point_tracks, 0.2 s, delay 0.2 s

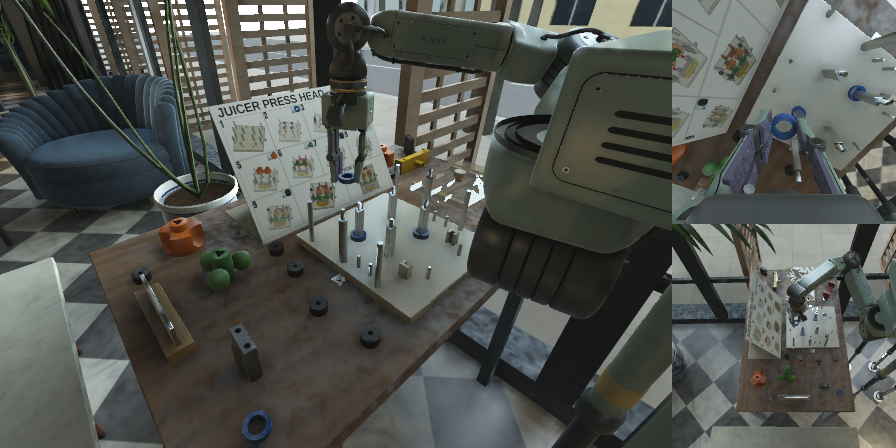R 23 -105 653, 1 84 55, 95 17 -27, 31. Base. Camera 422, -1 -84 -54
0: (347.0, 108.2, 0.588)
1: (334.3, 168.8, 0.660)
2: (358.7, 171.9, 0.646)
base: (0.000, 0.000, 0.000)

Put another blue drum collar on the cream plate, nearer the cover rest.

0: (383.8, 107.6, 0.610)
1: (369.9, 166.6, 0.681)
2: (390.3, 169.0, 0.669)
